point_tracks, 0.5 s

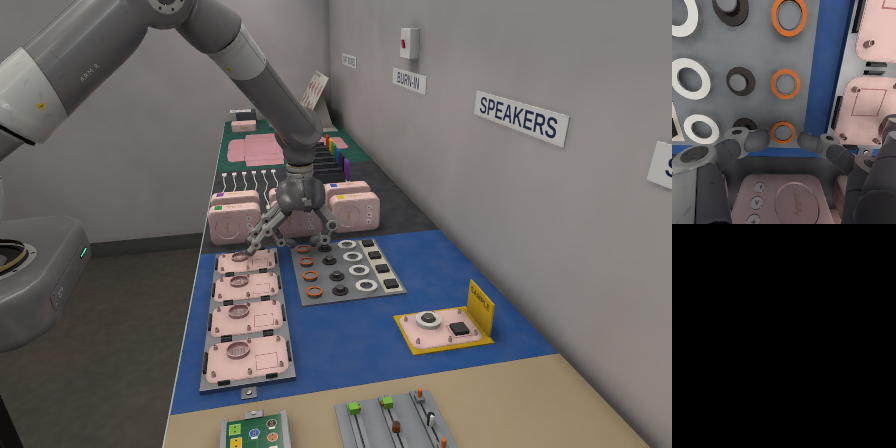R -80 52 1068, 0 91 41, -98 8 -17, 33, tips 0 -30 157, 30 124 157, 0 27 159, -30 123 158. Base. Camera 1307, -2 -91 -41
0: (300.0, 197.7, 1.020)
1: (312.5, 243.5, 1.073)
2: (290.6, 245.4, 1.064)
3: (0.000, -0.030, 0.157)
4: (0.030, 0.124, 0.157)
5: (0.000, 0.027, 0.159)
6: (-0.030, 0.123, 0.158)
base: (0.000, 0.000, 0.000)

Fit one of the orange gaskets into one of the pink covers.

0: (300.4, 200.8, 1.022)
1: (313.2, 246.3, 1.076)
2: (290.8, 248.2, 1.067)
3: (0.000, -0.030, 0.158)
4: (0.030, 0.125, 0.157)
5: (0.000, 0.027, 0.160)
6: (-0.030, 0.125, 0.157)
